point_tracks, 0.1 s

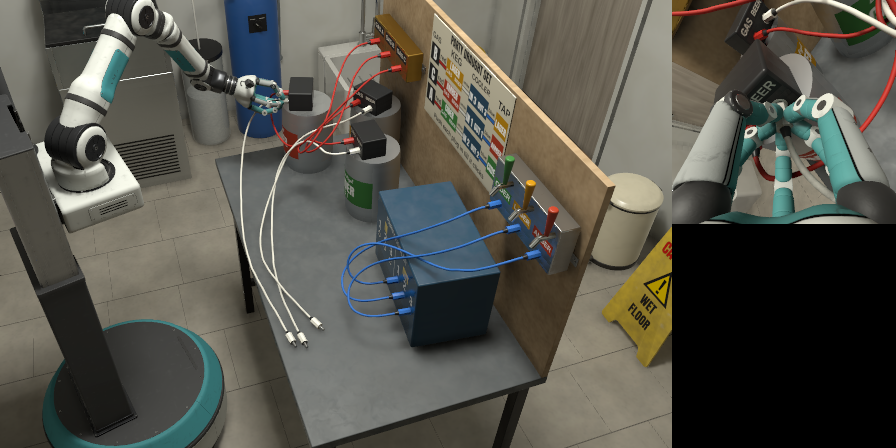R -175 -391 2195, 93 26 24, -35 58 74, 12, tips 0 -15 142, 13 -4 141, 9 11 142, -9 11 142, -13 -4 142. Base. Camera 1452, 0 -74 -68
0: (243.4, 88.7, 2.165)
1: (281.3, 96.5, 2.183)
2: (278.4, 103.7, 2.206)
3: (0.000, -0.015, 0.142)
4: (0.013, -0.004, 0.141)
5: (0.009, 0.011, 0.142)
6: (-0.009, 0.011, 0.142)
7: (-0.013, -0.004, 0.142)
base: (0.000, 0.000, 0.000)

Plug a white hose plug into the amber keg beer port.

0: (246.0, 88.9, 2.165)
1: (283.8, 97.0, 2.183)
2: (281.0, 103.8, 2.205)
3: (0.000, 0.006, 0.128)
4: (-0.016, 0.006, 0.116)
5: (-0.010, -0.014, 0.117)
6: (0.010, -0.014, 0.117)
7: (0.017, 0.005, 0.117)
